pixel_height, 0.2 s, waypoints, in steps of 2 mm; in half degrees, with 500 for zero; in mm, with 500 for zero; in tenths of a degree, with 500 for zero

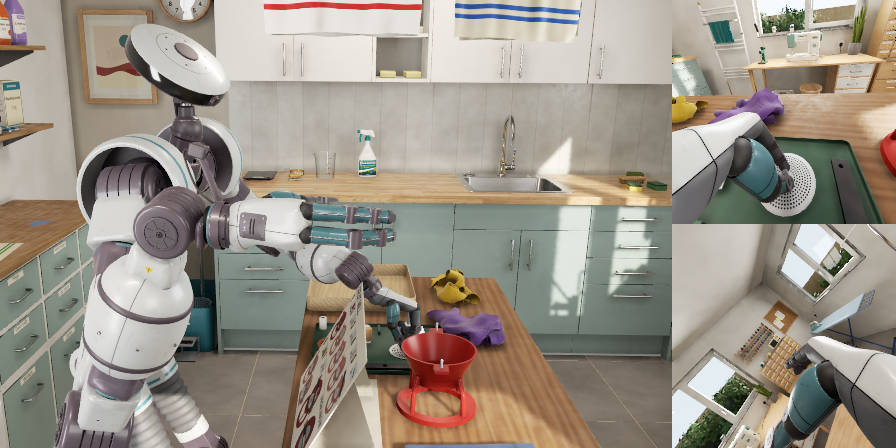R 26 219 880, 87 6 50, 50 -3 -87, 119, tips 21 -14 152, 30 130 154, 6 130 155. L 205 784 1666, 16 90 -40, -93 0 -37, 0, tips 21 -43 153, 24 -69 155, 8 -54 90. Base. Camera 1612, 0 26 97, 100 -1 0

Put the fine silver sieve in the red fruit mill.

R353213697500500500500 L408324441500498500501t502481494i503517493m500500495 B500500500
